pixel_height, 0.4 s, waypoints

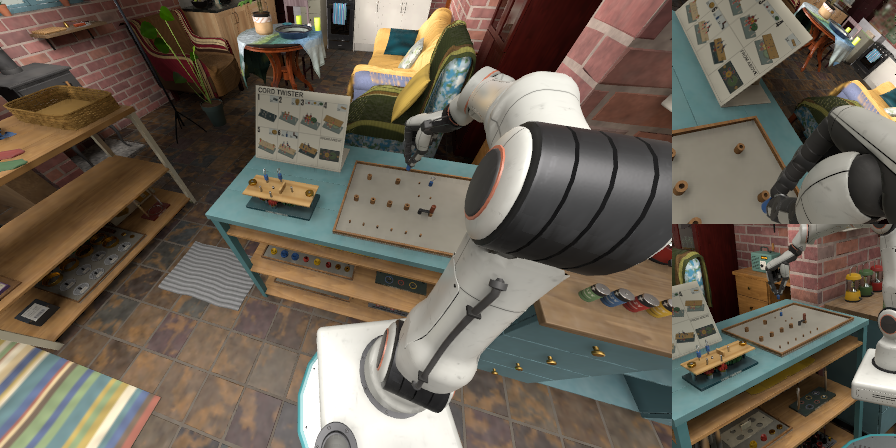R 250 452 635, 0 100 4, -32 -4 95, 0, tips 21 57 177, 24 76 178, 9 64 90, -15 60 80, -31 59 73. Base. Head -6 51. Camera 645, 0 78 62, 100 0 0

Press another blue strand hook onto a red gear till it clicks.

R365160193499462501500t502508497i501492497m500500500r500501500l501500500 B500500500 E500500
